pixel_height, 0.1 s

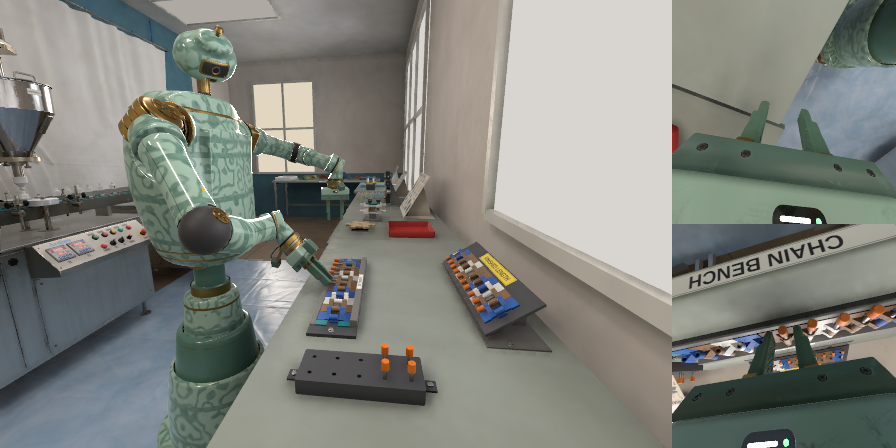R -32 334 822, 70 71 -10, 14 0 99, 27. L -7 245 1266, 0 100 1, -100 0 -7, 42. Base. Camera 365, 0 21 98, 100 2 0

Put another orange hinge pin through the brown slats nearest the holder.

R326278029500500500499 L334216119 B500500500
